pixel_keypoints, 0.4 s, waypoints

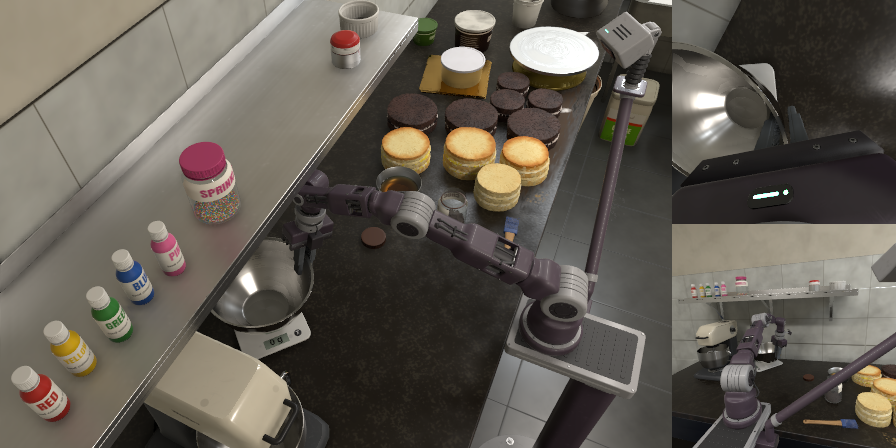R -81 105 1390, -13 74 66, 83 -28 48, 16. Camera 2071, -6 -66 -75

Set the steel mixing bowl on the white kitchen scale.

R471512506462568507470564502
